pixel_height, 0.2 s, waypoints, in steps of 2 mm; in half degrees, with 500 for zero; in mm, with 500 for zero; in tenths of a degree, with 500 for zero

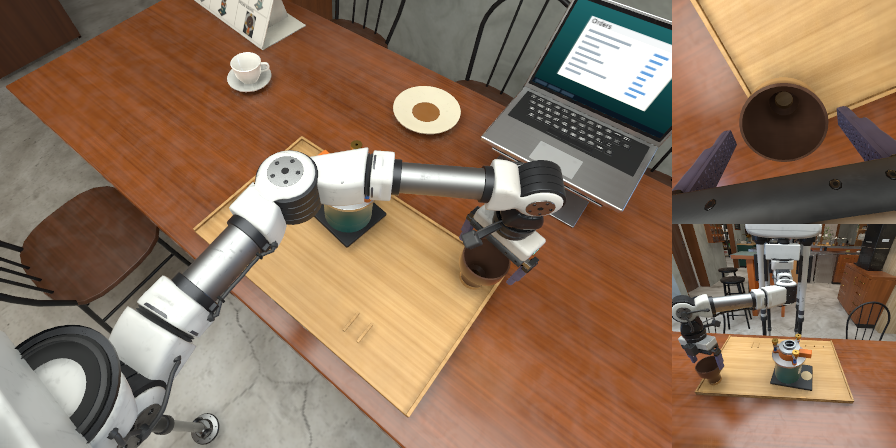R 282 685 326, 0 100 0, -61 0 79, 110. Base. Camera 1537, -2 86 51, 100 2 0

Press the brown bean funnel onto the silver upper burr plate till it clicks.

R484259416
